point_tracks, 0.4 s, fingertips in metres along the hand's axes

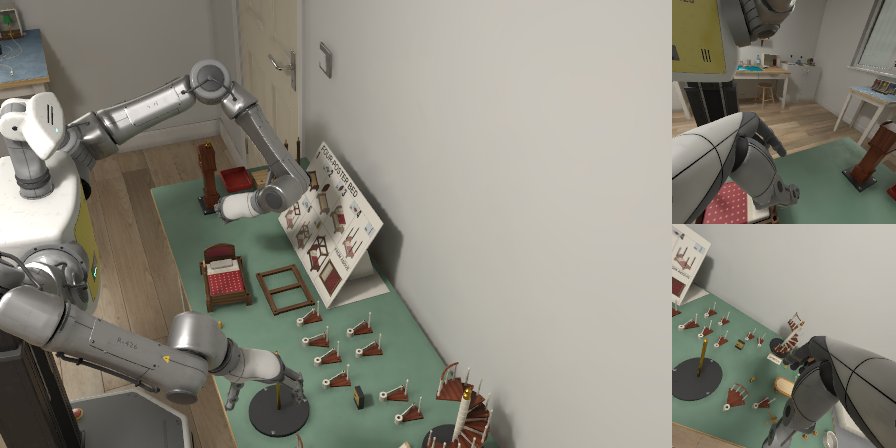R -139 321 1286, -3 77 63, 97 -14 21, 104, tips 9 -10 133, 25 112 135, 7 113 135, -11 113 131. L -283 -38 1879, -20 19 96, 97 -13 23, 28, tips 13 -20 134, 16 -82 136, 7 -47 80, -11 -44 71. Base. Camera 1376, 3 -77 -63
0: (258.1, 352.3, 1.210)
1: (227.8, 400.4, 1.272)
2: (293.0, 387.8, 1.299)
3 thumb: (0.009, -0.010, 0.133)
4 index: (0.025, 0.112, 0.135)
5 middle: (0.007, 0.113, 0.135)
6 ring: (-0.011, 0.113, 0.131)
10: (234.5, 199.8, 1.763)
11: (240.7, 208.2, 1.884)
12: (223.1, 210.4, 1.873)
13 thumb: (0.013, -0.020, 0.134)
14 index: (0.016, -0.082, 0.136)
15 middle: (0.007, -0.047, 0.080)
16 ring: (-0.011, -0.044, 0.071)
base: (0.000, 0.000, 0.000)

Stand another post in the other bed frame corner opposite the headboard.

0: (258.0, 352.2, 1.210)
1: (227.7, 400.3, 1.272)
2: (293.0, 387.8, 1.299)
10: (239.9, 169.3, 1.845)
11: (249.8, 186.7, 1.959)
12: (237.6, 186.4, 1.958)
13 thumb: (0.015, -0.030, 0.133)
14 index: (0.017, -0.068, 0.134)
16 ring: (-0.011, -0.044, 0.070)
